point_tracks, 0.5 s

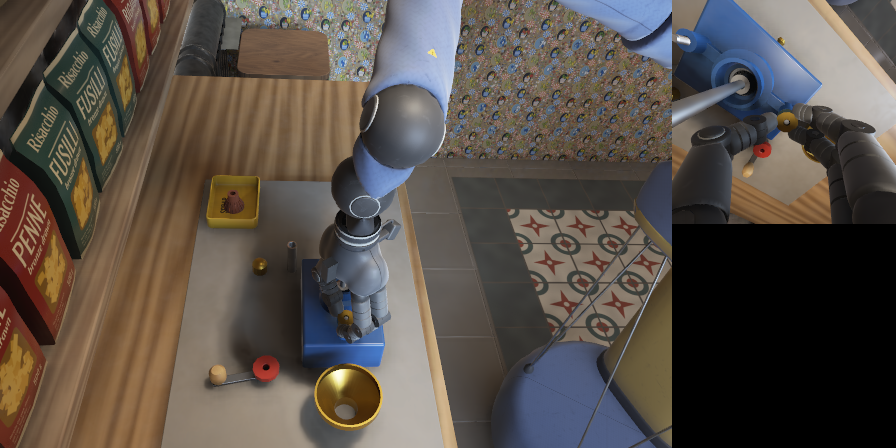R 13 139 854, -7 70 71, 63 59 -51, 14, tips 0 -19 175, 15 19 177, -15 16 177. Camera 843, 7 -69 -72
0: (351.0, 263.2, 0.768)
1: (336.5, 306.8, 0.863)
2: (350.7, 321.7, 0.845)
3: (0.000, -0.019, 0.175)
4: (0.015, 0.019, 0.177)
5: (-0.015, 0.016, 0.177)

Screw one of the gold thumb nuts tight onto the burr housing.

0: (351.4, 263.6, 0.768)
1: (333.9, 306.2, 0.863)
2: (354.3, 322.3, 0.845)
3: (0.000, -0.023, 0.176)
4: (0.015, 0.023, 0.177)
5: (-0.015, 0.020, 0.177)
